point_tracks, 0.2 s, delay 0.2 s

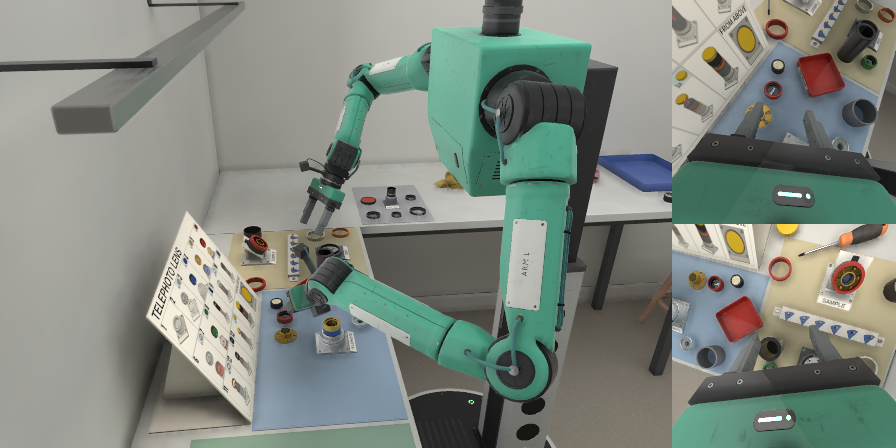R -67 3 1424, -41 90 16, -51 -37 77, 73. L -73 183 1186, -31 35 88, 89 -21 40, 60. Base. Camera 776, -1 -90 -44
0: (328.5, 184.3, 1.405)
1: (319.0, 230.4, 1.388)
2: (302.9, 217.8, 1.460)
10: (317.9, 290.4, 1.080)
11: (319.0, 298.1, 1.202)
12: (286.9, 307.5, 1.170)
base: (0.000, 0.000, 0.000)

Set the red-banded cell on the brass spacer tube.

0: (328.6, 184.2, 1.405)
1: (319.1, 230.3, 1.388)
2: (303.0, 217.8, 1.459)
10: (297.2, 301.5, 1.114)
11: (301.8, 301.0, 1.239)
12: (269.5, 308.6, 1.213)
